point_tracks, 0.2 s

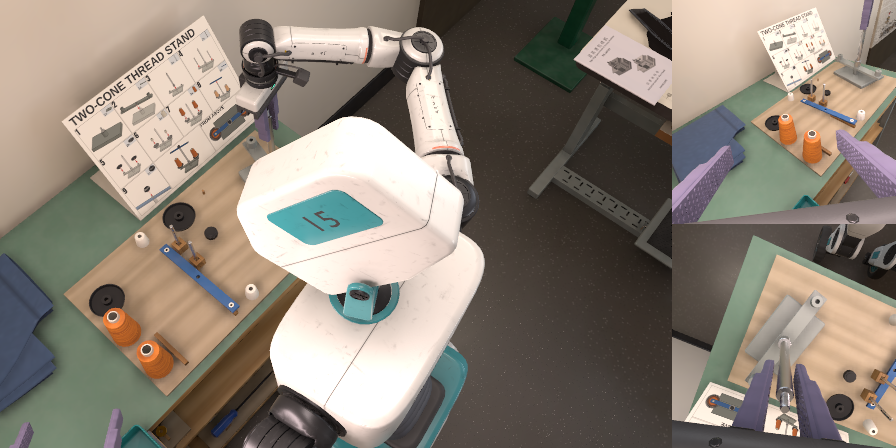R -146 -204 1348, -1 48 88, -44 78 -44, 25. L -415 318 980, -13 -47 87, 99 -13 8, 128. Base. Camera 1334, 1 -48 -88
0: (262.7, 91.6, 1.243)
1: (272.8, 121.1, 1.358)
2: (262.5, 136.2, 1.338)
10: (50.4, 489.5, 0.875)
11: (118.6, 417.9, 0.986)
12: (22.5, 432.8, 0.974)
base: (0.000, 0.000, 0.000)

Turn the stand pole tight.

0: (262.8, 91.6, 1.243)
1: (270.2, 124.1, 1.354)
2: (265.0, 133.1, 1.342)
10: (50.5, 489.4, 0.876)
11: (118.7, 417.9, 0.986)
12: (22.5, 432.7, 0.975)
